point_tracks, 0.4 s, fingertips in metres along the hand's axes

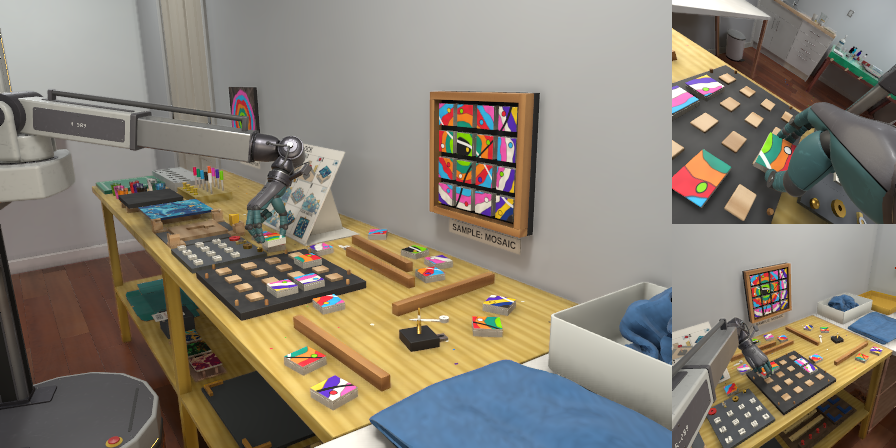R -166 29 1447, 17 98 9, -83 19 -53, 46, tips 15 14 122, 24 75 123, 6 76 123, -8 28 65, -17 31 56. Base. Camera 1289, -4 -96 -26
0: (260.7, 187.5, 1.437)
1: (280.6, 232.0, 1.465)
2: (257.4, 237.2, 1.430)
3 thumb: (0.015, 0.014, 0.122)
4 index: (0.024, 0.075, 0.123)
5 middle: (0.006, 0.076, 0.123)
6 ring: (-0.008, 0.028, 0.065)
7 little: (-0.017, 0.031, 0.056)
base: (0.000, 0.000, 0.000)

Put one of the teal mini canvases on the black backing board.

0: (262.6, 198.0, 1.438)
1: (279.6, 243.1, 1.459)
2: (261.0, 247.0, 1.435)
3 thumb: (0.019, 0.040, 0.116)
4 index: (0.023, 0.061, 0.121)
5 middle: (0.005, 0.062, 0.119)
6 ring: (-0.008, 0.028, 0.063)
7 little: (-0.016, 0.031, 0.058)
